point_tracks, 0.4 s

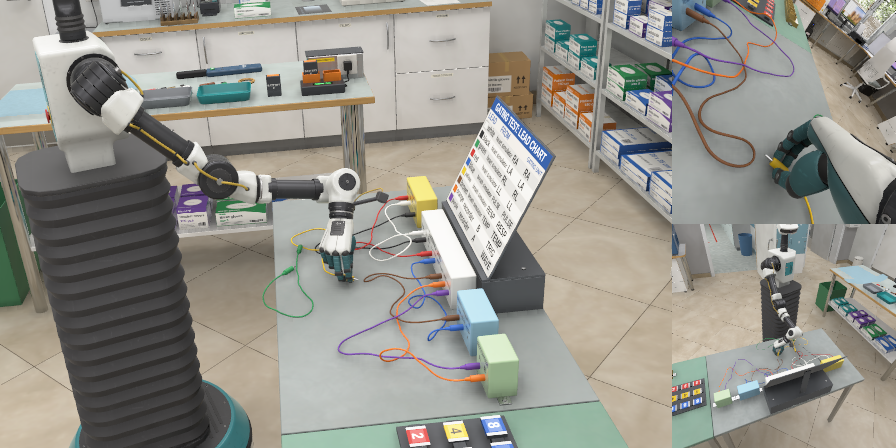R 29 124 1902, 13 90 42, -27 44 -86, 7, tips 15 35 124, 23 58 125, 6 55 125, -10 41 57, -22 41 51. Base. Camera 969, -6 -90 -44
0: (340.5, 230.0, 1.852)
1: (348.3, 271.2, 1.914)
2: (345.4, 276.7, 1.891)
3: (0.015, 0.035, 0.124)
4: (0.023, 0.058, 0.125)
5: (0.006, 0.055, 0.125)
6: (-0.010, 0.041, 0.057)
7: (-0.022, 0.041, 0.051)
base: (0.000, 0.000, 0.000)

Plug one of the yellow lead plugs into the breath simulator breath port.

0: (333.4, 219.2, 1.808)
1: (341.2, 262.5, 1.867)
2: (339.1, 266.5, 1.850)
3: (0.017, 0.056, 0.116)
4: (0.022, 0.048, 0.122)
5: (0.005, 0.046, 0.120)
6: (-0.010, 0.042, 0.056)
7: (-0.021, 0.041, 0.051)
base: (0.000, 0.000, -0.001)
